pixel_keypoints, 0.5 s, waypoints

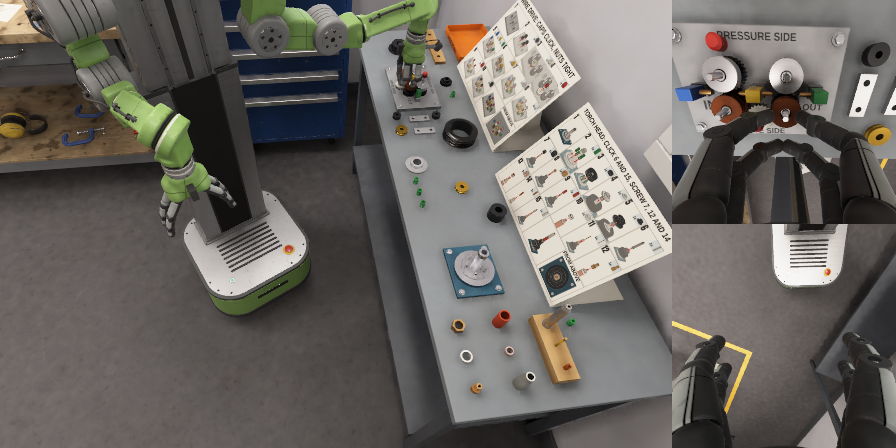R -312 -28 963, -3 55 84, 83 -45 32, 126, tips 18 -74 147, 18 74 147, -18 74 147, -18 -74 147. L 229 -471 1392, -6 55 83, 12 83 -54, 22, tips 19 19 145, 18 -18 146, -18 -7 143, -18 5 142. Base. Camera 1761, 2 -55 -83

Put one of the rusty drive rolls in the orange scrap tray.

R349430500332502500392461499i500500500m500500500r500500500 L579216471572272476570264470t500486494i500524490m500512494r500488494 B500499500
